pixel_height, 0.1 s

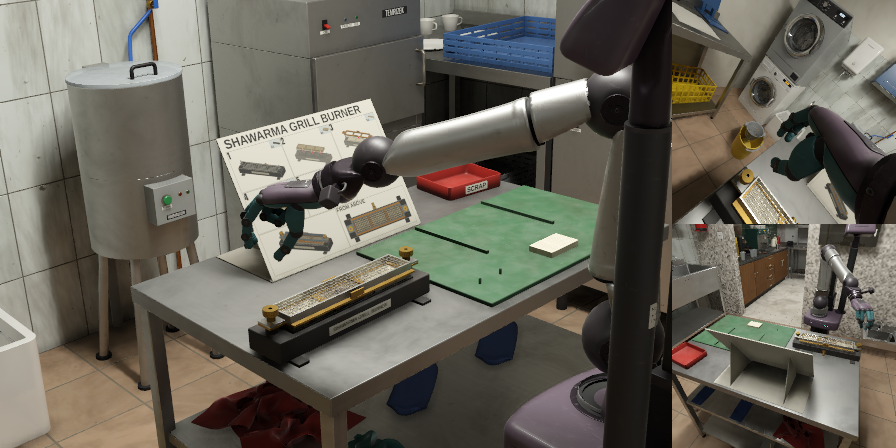R -137 555 1357, -37 92 13, -87 -39 31, 34, tips 15 22 125, 24 71 125, 6 71 126, -10 40 67, -22 39 60. Base. Camera 751, -2 36 93, 100 5 0

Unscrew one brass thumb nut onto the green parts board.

R265246195499503497500t500500500i500500500m500500500r500500500l500500500 B500500500
